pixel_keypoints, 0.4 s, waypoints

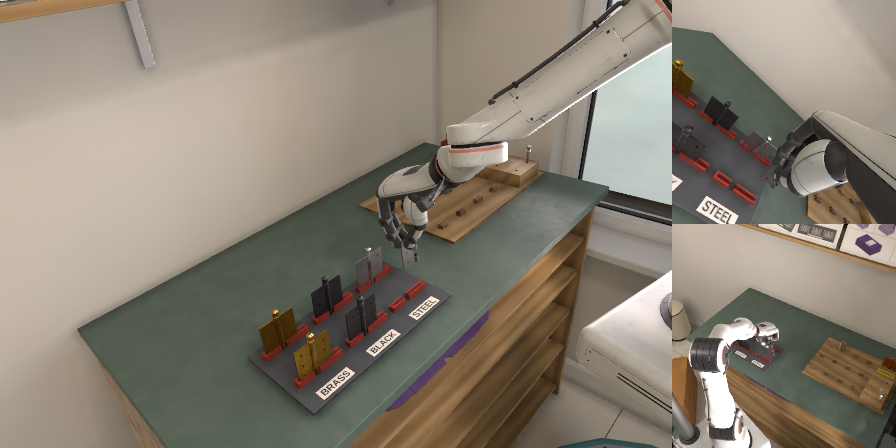R 140 31 973, 13 76 64, -71 -38 60, 0, tips 21 58 176, 33 77 178, 8 76 178, -14 60 79, -31 59 72. Base. Camera 671, -11 -85 -51

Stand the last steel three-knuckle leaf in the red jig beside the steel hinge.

R553481447561557450553550451t502519493i498491497m499490495r500500500l501500500 B500500500
